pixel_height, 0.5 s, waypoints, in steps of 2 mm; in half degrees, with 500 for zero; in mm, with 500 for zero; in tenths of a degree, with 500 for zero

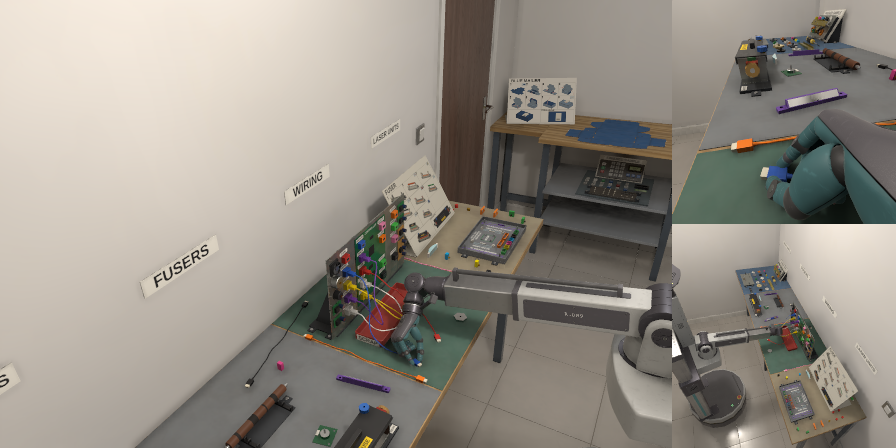R 167 1100 1165, 31 77 -56, -87 0 -49, 0, tips 18 35 121, 16 61 122, 7 34 82, -8 30 74, -17 31 66. Base. Camera 1964, -3 47 88, 100 6 0

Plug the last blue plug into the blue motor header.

R419353445500500499500t499509498i501493498m500498492r500498493l501499493 B500500500
